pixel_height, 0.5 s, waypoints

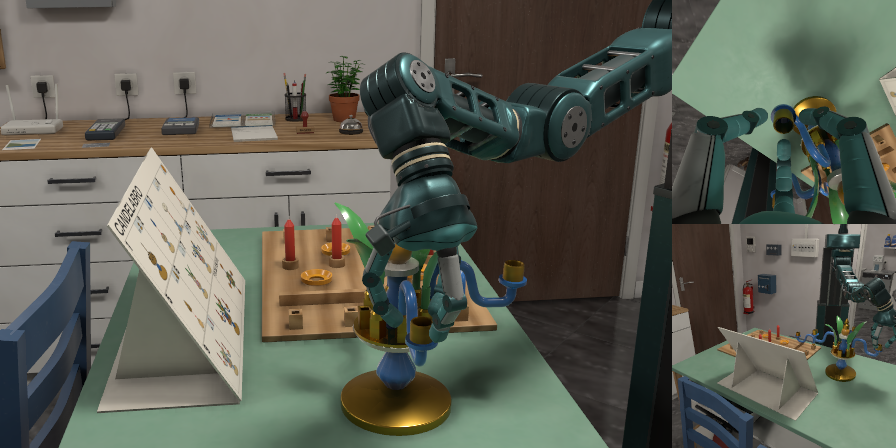R 91 366 759, -1 100 5, -40 -5 91, 43, tips 0 -31 153, 25 15 152, -25 14 152. Base. Camera 571, 0 32 95, 100 1 0

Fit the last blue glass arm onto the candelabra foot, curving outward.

R372202329492500517501t500501500i501501500m499501500 B500500500
